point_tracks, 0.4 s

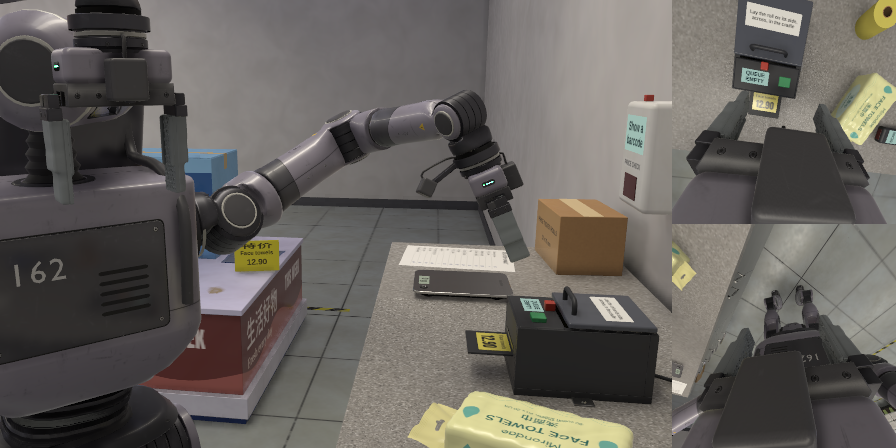R -203 -38 593, 0 98 22, -81 13 -58, 94. L 268 28 947, 42 90 15, -15 23 -96, 94. Camera 1381, 0 -98 -22
0: (111.0, 51.8, 0.566)
1: (178.5, 177.5, 0.626)
2: (57.4, 189.1, 0.560)
10: (481.6, 169.3, 0.930)
11: (516.8, 251.5, 0.893)
12: (508.0, 232.1, 1.002)

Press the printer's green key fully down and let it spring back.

done
